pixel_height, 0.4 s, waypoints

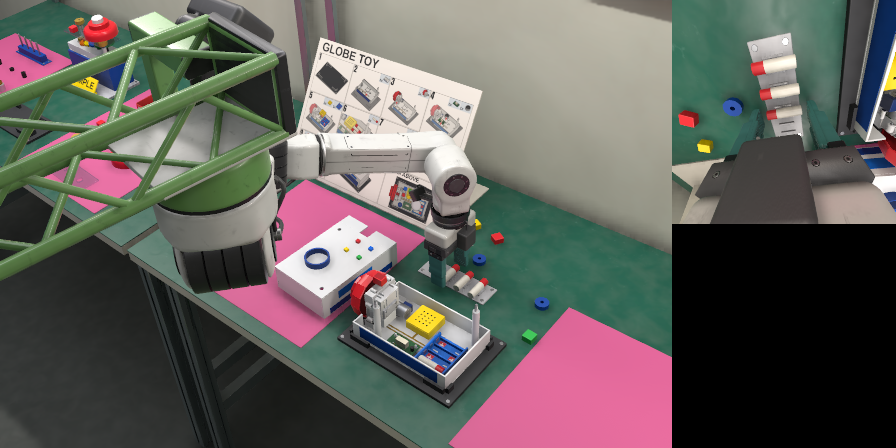R 130 1046 1105, 0 100 0, -67 0 -75, 62. Base. Camera 1068, -5 64 77, 100 8 0

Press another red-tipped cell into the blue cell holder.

R449267023500500500482 B500500500
